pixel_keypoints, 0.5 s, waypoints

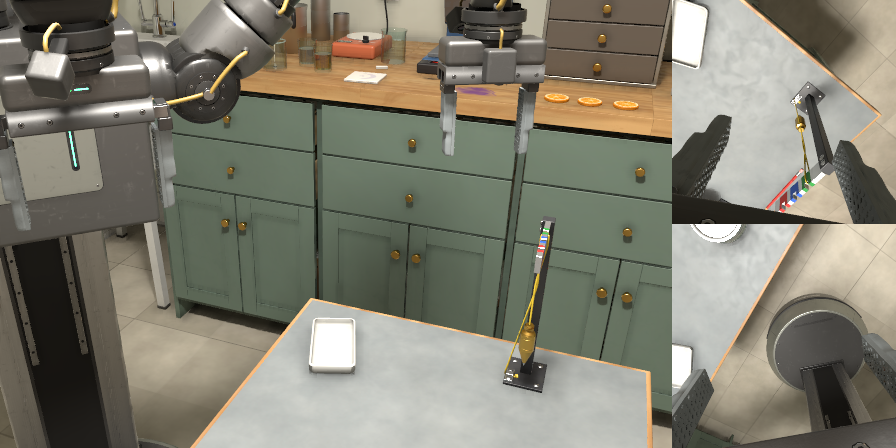R -210 -19 596, 0 90 44, -92 17 -36, 110. L 175 -95 800, 1 93 38, 100 -3 5, 76. Camera 555, 0 -90 -44

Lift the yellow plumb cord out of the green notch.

R239263500 L695255478704421444663413481
